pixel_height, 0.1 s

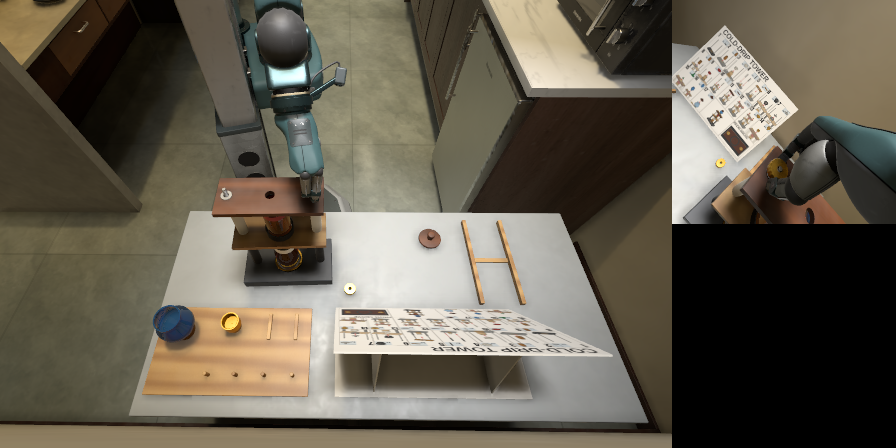R -45 464 366, 0 100 0, 16 0 -99, 13, tips 14 27 124, 16 66 125, 7 45 69. Base. Camera 787, 0 85 53, 100 1 0

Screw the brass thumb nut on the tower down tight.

R311187323500500500501t503497500i499502500m500500500 B500500500
